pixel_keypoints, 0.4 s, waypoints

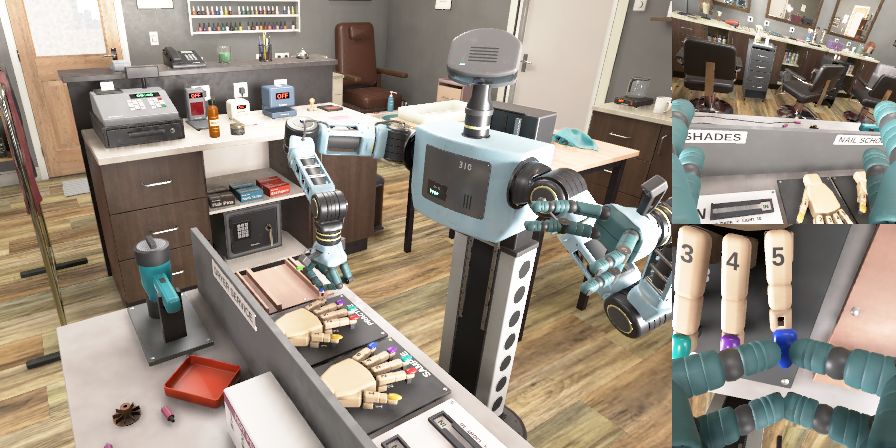R -19 159 1205, -1 91 42, -74 -29 61, 4, tips 19 -9 109, 19 11 110, -19 5 107, -19 -6 107. L 316 28 681, -96 16 -21, -27 -61 74, 112, tips 19 66 131, 19 -66 131, -19 -66 131, -19 66 131. Base. Camera 704, 1 -91 -42

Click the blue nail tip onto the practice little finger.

R492535498494601500489597496t500506496i500489492m500493495r500507495 L797506501698486501756577501 B500500500
